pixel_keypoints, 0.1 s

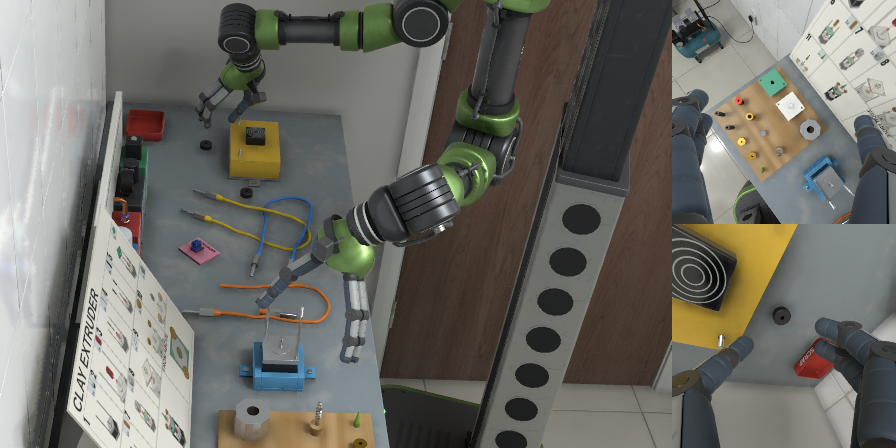R -237 -218 2229, -45 70 55, -69 11 -72, 55, tips 0 -37 145, 12 36 146, -12 36 147. L -38 136 1469, -43 89 12, -79 -44 43, 126, tips 0 75 145, 12 -74 147, -12 -74 147. Base. Camera 1281, 12 -79 -60

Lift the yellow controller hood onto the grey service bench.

R418266496413344490376325502t500500500i500500500m500500500 L509530500 B500500500
